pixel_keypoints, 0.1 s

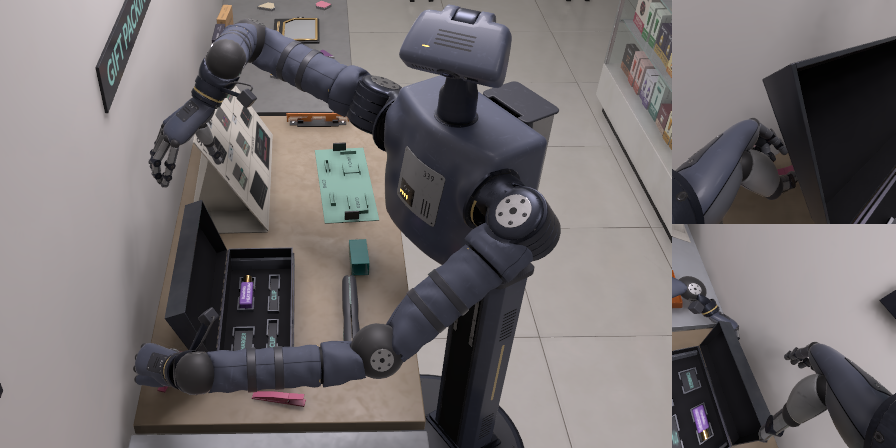R -278 -105 1502, -1 77 64, -80 38 -46, 96, tips 15 -12 123, 21 106 124, 4 106 125, -13 107 122, -28 104 102. L -330 270 1526, 1 31 95, 96 27 -9, 16, tips 15 -25 124, 16 -68 125, 6 -44 74, -10 -40 66, -21 -39 60. Base. Camera 2112, 1 -77 -64

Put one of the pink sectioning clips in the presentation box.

R348337500t500500500 L317692501341711501321702501t500500500i500500500m500500499r500500500l500500500 B500500500
